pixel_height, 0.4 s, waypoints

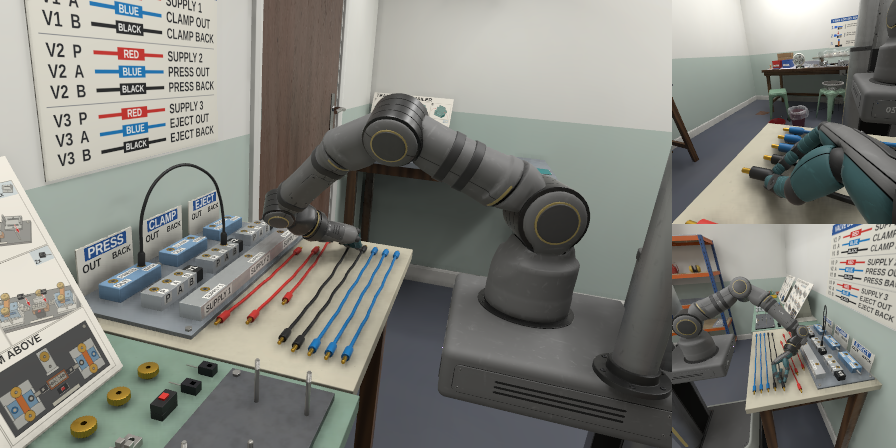R 59 385 1032, 24 65 73, 96 -3 -29, 0, tips 15 30 104, 14 46 105, 5 37 60. Base. Camera 402, 2 31 95, 100 -7 0

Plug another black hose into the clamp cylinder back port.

R351217092485526527501t498506498i501492497m500500496 B500500500
